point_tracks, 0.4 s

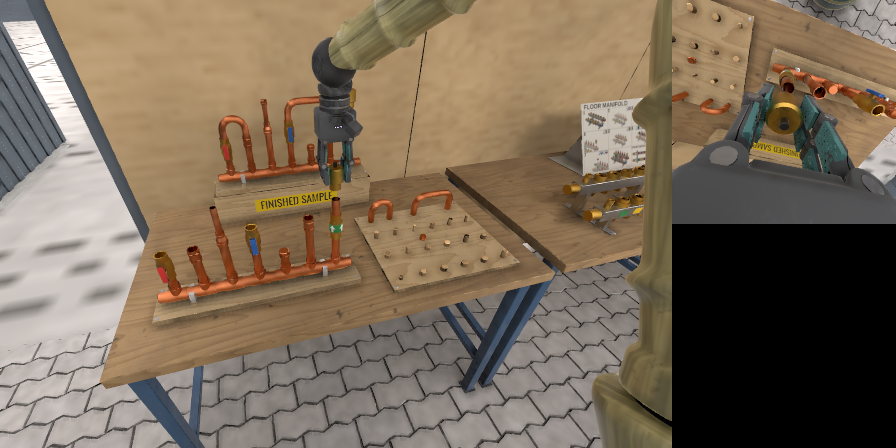R -2 -121 725, 0 80 60, -96 16 -21, 37. Base. Head -14 37. Camera 651, 0 -80 -60
0: (333.8, 120.4, 0.653)
1: (345.7, 170.0, 0.731)
2: (322.2, 173.1, 0.719)
base: (0.000, 0.000, 0.000)
head: (-0.243, 0.644)

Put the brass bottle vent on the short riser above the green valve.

0: (334.5, 125.7, 0.650)
1: (344.4, 175.2, 0.727)
2: (324.8, 177.8, 0.716)
head: (-0.242, 0.645)
